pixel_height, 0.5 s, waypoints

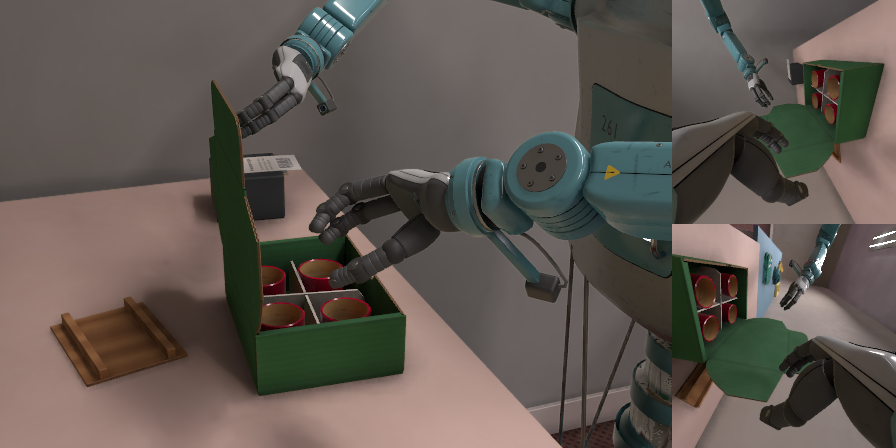R -126 306 1037, -77 48 -42, 33 -27 -91, 58, tips 15 10 124, 21 83 126, 4 83 125. L 0 329 705, -84 54 -6, 18 17 -97, 58, tips 15 -10 125, 21 -84 125, 4 -84 125. Base. Camera 525, 0 39 92, 100 0 0

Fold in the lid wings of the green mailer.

R221144197524452506499t500500500i500500500m500500500 L292256189483549508499t500501500i500500500m500500500
